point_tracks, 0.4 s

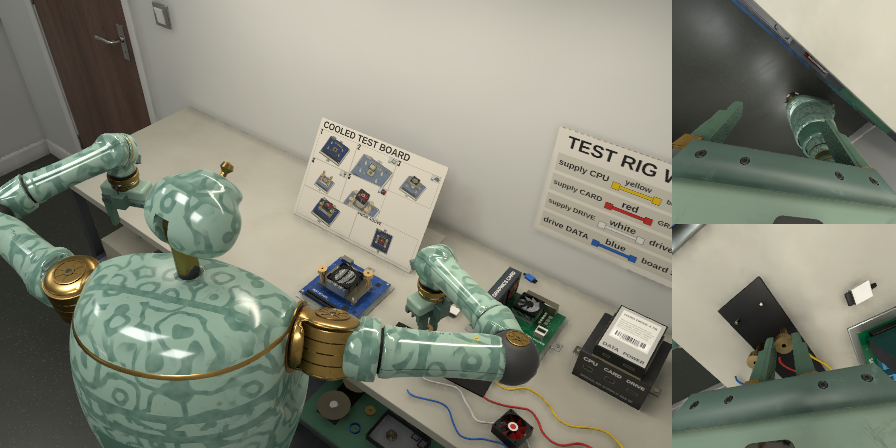R 214 242 1382, 1 77 64, 83 -37 42, 22. L -481 -1 1440, 1 77 64, 96 17 -22, 110. Base. Camera 1981, -2 -77 -64
0: (431.6, 291.4, 1.305)
1: (419.8, 331.1, 1.373)
2: (433.8, 323.1, 1.390)
10: (124.7, 182.5, 1.363)
11: (160.7, 227.1, 1.426)
12: (113.1, 218.3, 1.454)
base: (0.000, 0.000, 0.000)

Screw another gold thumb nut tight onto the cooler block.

0: (432.7, 281.3, 1.285)
1: (421.8, 321.6, 1.354)
2: (433.9, 314.8, 1.370)
10: (124.7, 182.5, 1.363)
11: (160.7, 227.1, 1.426)
12: (113.2, 218.2, 1.454)
